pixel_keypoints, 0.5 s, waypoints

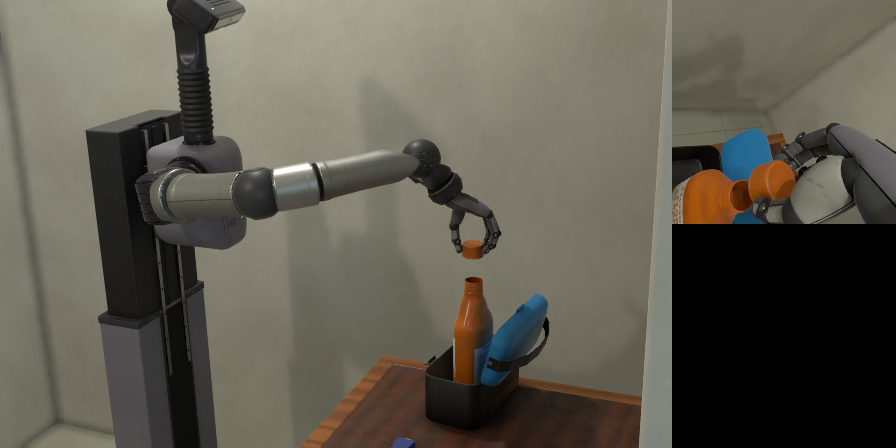R 253 41 1697, 4 95 30, 99 -7 8, 34, tips 12 15 104, 18 62 105, 3 62 106, -10 56 102. Camera 1595, -4 -95 -30

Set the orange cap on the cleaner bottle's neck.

R636460503625554504646552503t502514497i499492499m500496499r500500500
